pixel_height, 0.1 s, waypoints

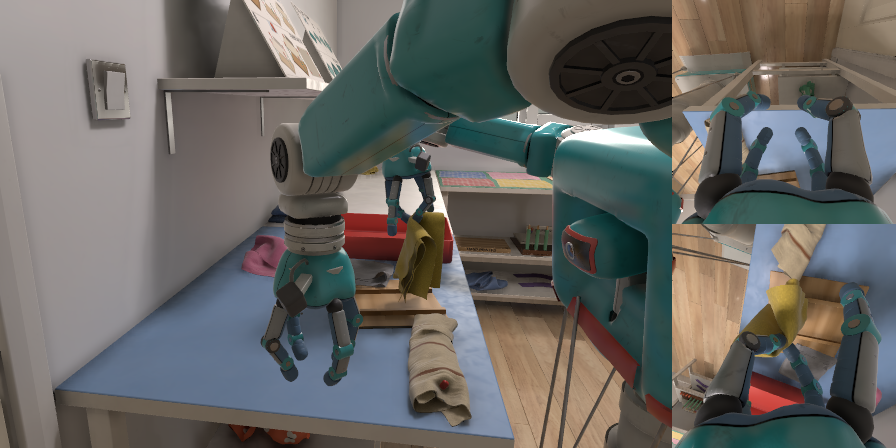R 135 190 799, 16 99 -2, -81 14 57, 0, tips 0 -6 120, 76 0 122, 0 7 120, -75 0 122. L -21 261 445, 0 100 0, -82 0 -57, 44, tips 0 29 123, 29 0 123, 0 -29 123, -28 0 123. Base. Camera 371, 0 24 97, 100 0 0

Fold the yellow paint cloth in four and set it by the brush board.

R427220167497470495499t500516489i500500500m500476481r500500500 L315361109500500500501t500499499i500500500m500500500r500500500 B500500500
